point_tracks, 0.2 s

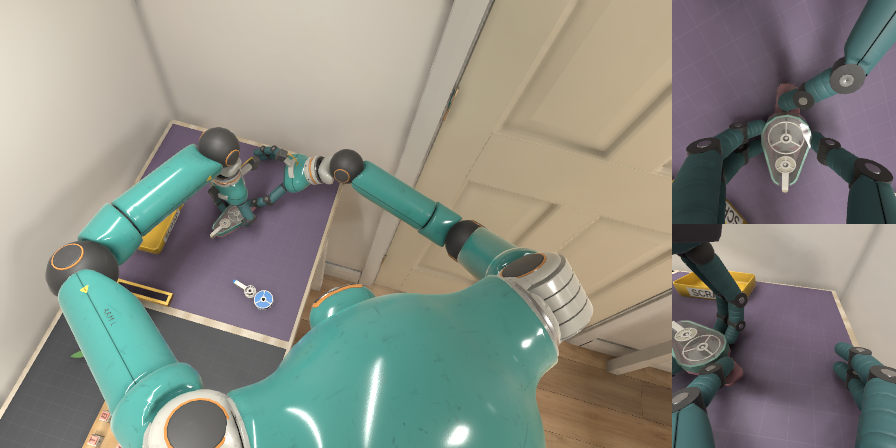R -184 -107 1049, -88 6 47, 13 -92 36, 110, tips 0 -64 145, 12 63 147, -12 63 147. L -225 -26 1008, -7 47 88, 73 63 -27, 44, tips 0 34 145, 12 -27 146, -12 -27 146. Base. Camera 917, 7 -47 -88
0: (299.5, 171.5, 0.993)
1: (250.5, 202.5, 1.026)
2: (261.3, 152.9, 1.073)
3: (0.000, -0.064, 0.145)
4: (0.012, 0.063, 0.147)
5: (-0.012, 0.063, 0.147)
10: (227.1, 182.0, 0.902)
11: (244.0, 220.4, 0.999)
12: (224.9, 202.6, 1.017)
13: (0.000, 0.034, 0.145)
14: (0.012, -0.027, 0.146)
15: (-0.012, -0.027, 0.146)
base: (0.000, 0.000, 0.000)

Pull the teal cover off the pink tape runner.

0: (299.1, 175.0, 1.003)
1: (251.6, 205.7, 1.040)
2: (262.1, 156.1, 1.084)
3: (0.000, -0.064, 0.146)
10: (226.9, 181.1, 0.901)
11: (241.8, 217.7, 1.000)
12: (227.2, 203.9, 1.014)
13: (0.000, -0.002, 0.131)
14: (0.012, 0.003, 0.135)
15: (-0.012, 0.004, 0.134)
